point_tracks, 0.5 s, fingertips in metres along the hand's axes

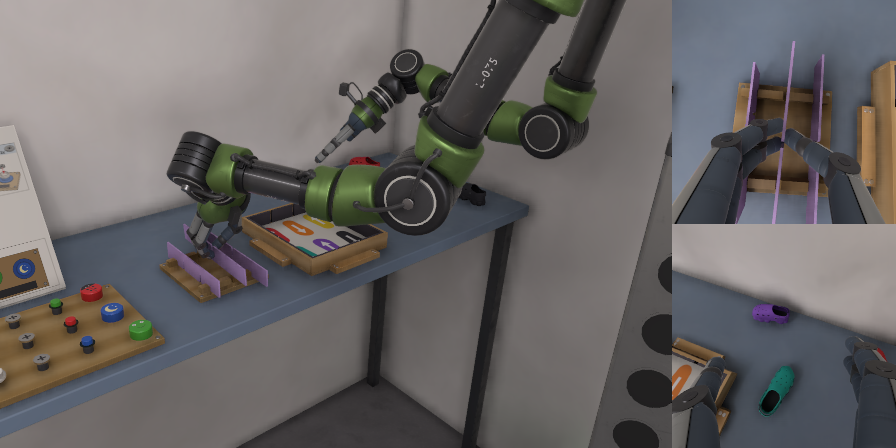R -2 -183 1478, -59 50 63, 42 -47 77, 126, tips 0 -75 146, 12 74 147, -12 74 147. L -225 41 1164, -31 67 67, 76 -25 60, 0, tips 0 7 144, 12 -7 146, -12 -7 146. Base. Camera 594, 4 -90 -42
0: (366.4, 111.5, 1.402)
1: (320.0, 155.9, 1.421)
2: (347.0, 131.9, 1.534)
3 thumb: (0.000, -0.075, 0.146)
4 index: (0.012, 0.074, 0.147)
5 middle: (-0.012, 0.074, 0.147)
10: (223.5, 199.1, 1.083)
11: (215.6, 243.9, 1.170)
12: (205.9, 246.9, 1.158)
13 thumb: (0.000, 0.007, 0.144)
14 index: (0.012, -0.007, 0.146)
15 middle: (-0.012, -0.007, 0.146)
base: (0.000, 0.000, 0.000)

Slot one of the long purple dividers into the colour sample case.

0: (366.5, 111.5, 1.402)
1: (320.1, 155.9, 1.421)
2: (347.1, 131.9, 1.534)
10: (258.8, 171.6, 1.115)
11: (248.3, 218.4, 1.199)
12: (239.3, 220.9, 1.187)
13 thumb: (0.000, -0.006, 0.137)
14 index: (0.012, 0.004, 0.141)
15 middle: (-0.012, 0.004, 0.141)
